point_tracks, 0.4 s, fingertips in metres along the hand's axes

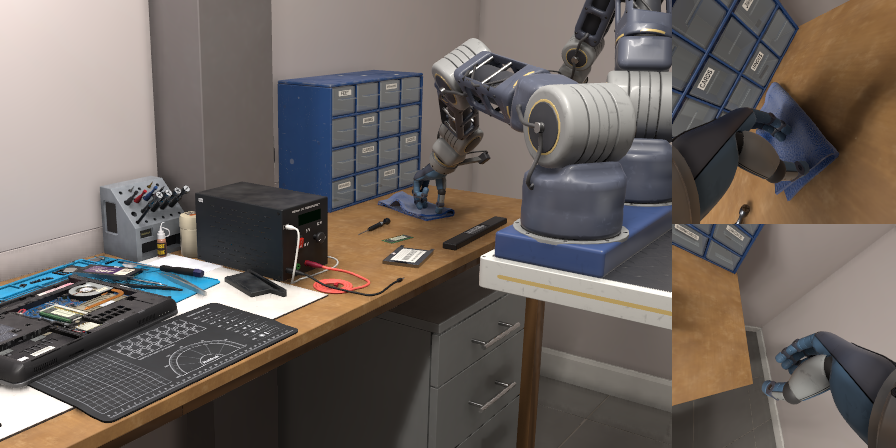R 508 -220 1930, 0 96 26, -5 -26 96, 29, tips 12 18 104, 18 60 105, 3 60 105, -11 61 103. L 220 -41 1942, -1 96 26, 56 22 -80, 42, tips 13 -12 104, 20 -67 105, 5 -66 105, -9 -34 55. Camera 1238, 0 -97 -26
0: (558.6, 75.4, 1.898)
1: (558.0, 129.5, 1.906)
2: (551.5, 126.2, 1.954)
3 thumb: (0.012, 0.018, 0.104)
4 index: (0.018, 0.060, 0.105)
5 middle: (0.003, 0.060, 0.105)
6 ring: (-0.011, 0.061, 0.103)
10: (431.3, 154.8, 1.911)
11: (438.1, 208.3, 1.918)
12: (420.7, 202.9, 1.967)
13 thumb: (0.013, -0.012, 0.104)
14 index: (0.020, -0.067, 0.105)
15 middle: (0.005, -0.066, 0.105)
16 ring: (-0.009, -0.034, 0.055)

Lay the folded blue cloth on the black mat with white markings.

0: (558.6, 75.4, 1.898)
1: (558.0, 129.5, 1.906)
2: (551.6, 126.2, 1.954)
3 thumb: (0.013, 0.018, 0.104)
10: (430.9, 154.7, 1.910)
11: (437.4, 208.3, 1.918)
12: (420.5, 203.0, 1.965)
13 thumb: (0.013, -0.014, 0.104)
14 index: (0.020, -0.064, 0.105)
15 middle: (0.005, -0.064, 0.105)
